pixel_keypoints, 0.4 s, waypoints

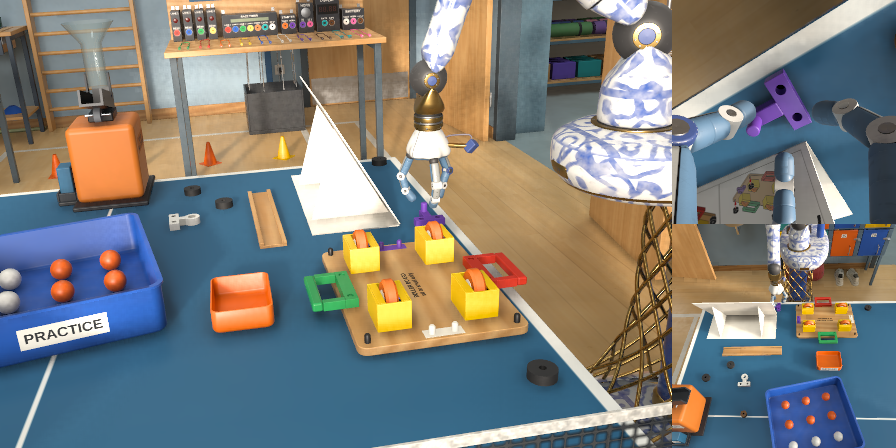R 197 -59 1472, 5 93 37, -77 27 -58, 52, tips 0 -34 146, 29 17 146, -29 17 147. Base. Camera 566, -5 -93 -37

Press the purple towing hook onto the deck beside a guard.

R592388502602463502579475502t500500500i500500500m500500500 B500500500
